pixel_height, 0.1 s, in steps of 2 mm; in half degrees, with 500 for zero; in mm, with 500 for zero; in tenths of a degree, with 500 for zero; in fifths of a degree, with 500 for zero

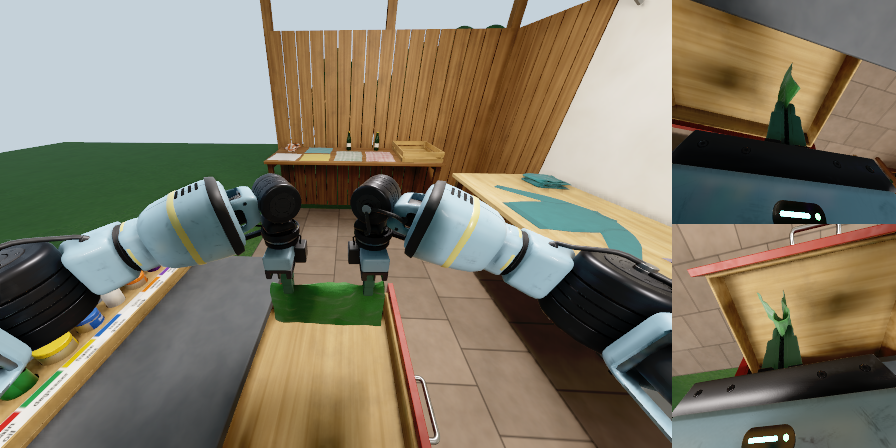R 69 362 351, 0 100 -1, 0 -1 -100, 3. L -102 361 355, 0 100 0, 0 0 100, 2. Base. Head 0 30. Camera 1329, 0 50 87, 100 0 0

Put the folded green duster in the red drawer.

R367287483500500500503 L288285484500500500498 B502498481 E500500
